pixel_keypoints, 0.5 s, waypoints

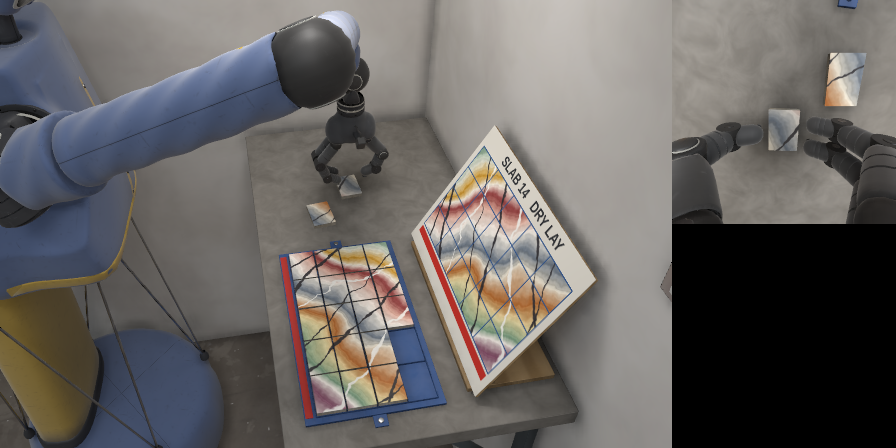R 33 -111 1506, 1 75 66, -98 15 -16, 48, tips 0 -36 159, 15 35 160, -15 35 160. Base. Camera 1810, -1 -75 -66

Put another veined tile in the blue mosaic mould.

R511367518525426518497432518t500500500i500500500m500500500
